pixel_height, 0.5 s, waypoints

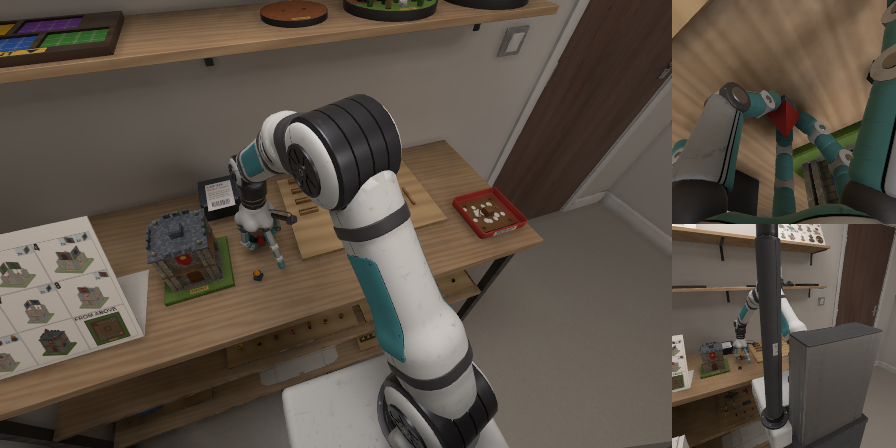R -213 685 525, -9 100 -3, -92 -9 -37, 21, tips 0 -19 146, 106 -35 135, 10 15 146, -11 15 146, -106 -34 135. Base. Head -18 49. Camera 716, 0 76 65, 100 0 0

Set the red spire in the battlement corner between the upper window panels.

R238215133499545497485t500508496i490503507m496494496r503493497l506502504 B500500500 E501500
